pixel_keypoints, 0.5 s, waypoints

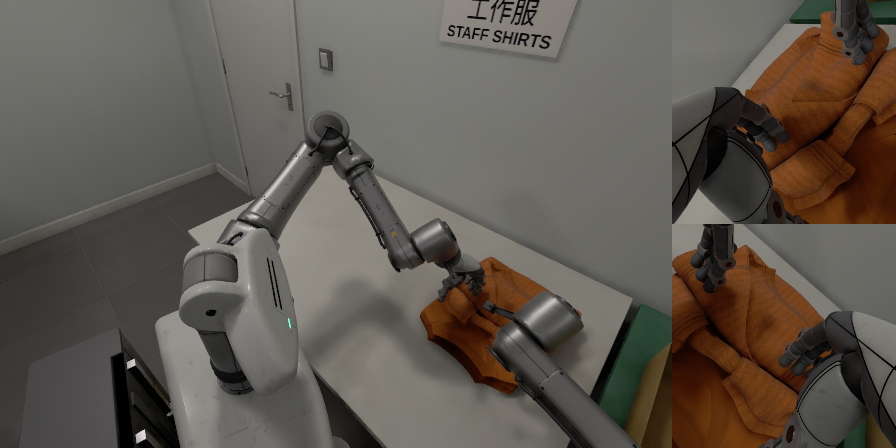R 408 263 734, 0 79 62, 67 -46 58, 79, tips 11 3 134, 25 99 136, 6 99 135, -12 99 131. L 318 181 844, -1 78 62, -94 21 -27, 79, tips 11 -3 134, 25 -98 135, 6 -98 135, -11 -99 131. Base. Camera 792, -2 -78 -63

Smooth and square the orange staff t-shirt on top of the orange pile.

R697619510671691509683650507t500501500i500499500m500499500r500499500 L635556498608611501637599496t500499500i500500500r500501500 B500500500
